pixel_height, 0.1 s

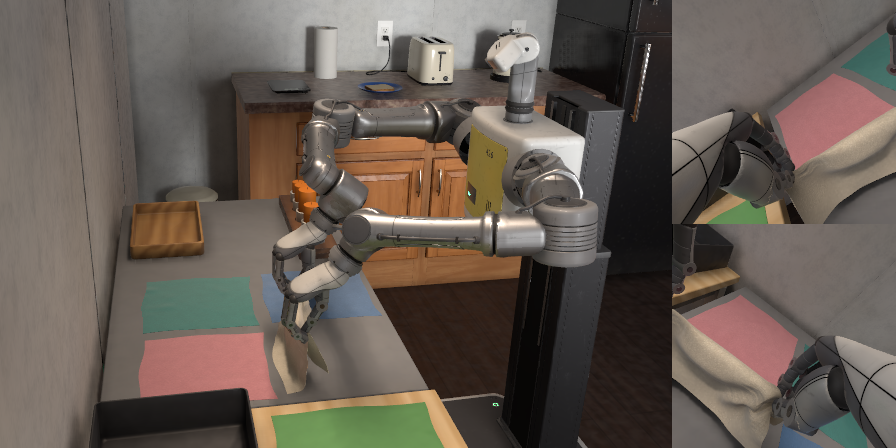R -71 741 1448, -1 100 0, -98 -1 -21, 0, tips 18 49 131, 24 64 134, 6 54 136, -11 53 131. L -36 726 1254, -1 100 0, 98 1 21, 0, tips 19 -54 130, 24 -67 135, 7 -59 134, -11 -60 131. Base. Camera 853, 1 38 93, 100 -3 0

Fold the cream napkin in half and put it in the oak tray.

R297292104500500500500t501518491i499491497m500490494r500500500 L311333118500500500500t501486493i499514495m499505497r500500500 B500500500
